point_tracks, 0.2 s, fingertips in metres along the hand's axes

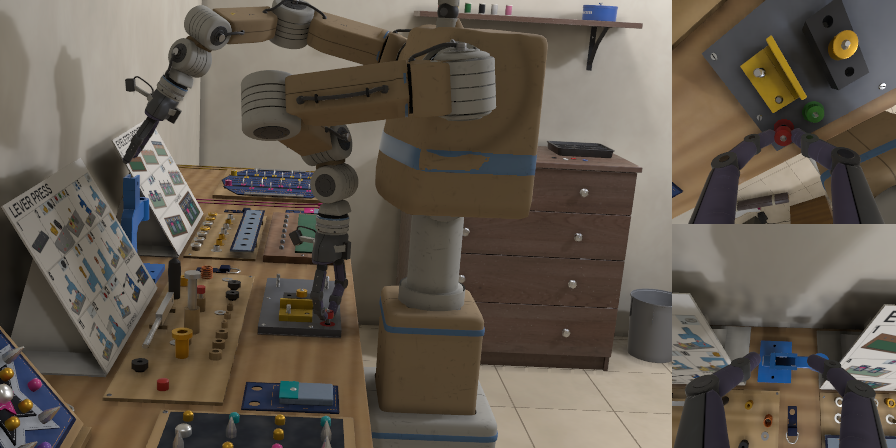R -425 -145 1766, -55 81 20, -1 -24 97, 54, tips 0 -35 145, 0 35 146. L -14 156 1538, -5 97 23, 48 -18 86, 15, tips 0 15 146, 0 -16 146. Base. Camera 562, 5 -97 -24
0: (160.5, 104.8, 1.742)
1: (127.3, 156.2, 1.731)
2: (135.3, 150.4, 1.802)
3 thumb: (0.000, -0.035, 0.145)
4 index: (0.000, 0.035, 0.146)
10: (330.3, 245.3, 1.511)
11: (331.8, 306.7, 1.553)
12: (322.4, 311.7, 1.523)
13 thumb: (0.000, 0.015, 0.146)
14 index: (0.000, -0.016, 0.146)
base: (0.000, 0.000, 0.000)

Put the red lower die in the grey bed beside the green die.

0: (160.4, 104.9, 1.742)
1: (127.2, 156.2, 1.730)
2: (135.2, 150.4, 1.802)
3 thumb: (0.000, -0.036, 0.146)
10: (330.3, 248.0, 1.513)
11: (329.8, 310.2, 1.549)
12: (324.4, 313.2, 1.532)
13 thumb: (0.000, 0.000, 0.139)
14 index: (0.000, 0.007, 0.135)
